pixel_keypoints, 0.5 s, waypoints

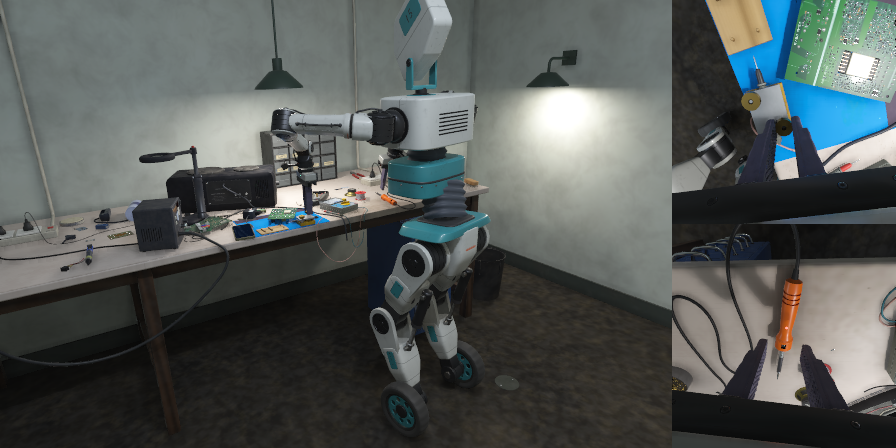R 242 -176 2070, -10 77 63, -94 14 -32, 46. L -114 -55 1841, 5 95 32, -35 -28 89, 21. Base. Camera 566, -4 -95 -31

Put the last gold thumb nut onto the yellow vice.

R555410500 L470437501473478494470480507 B500500500
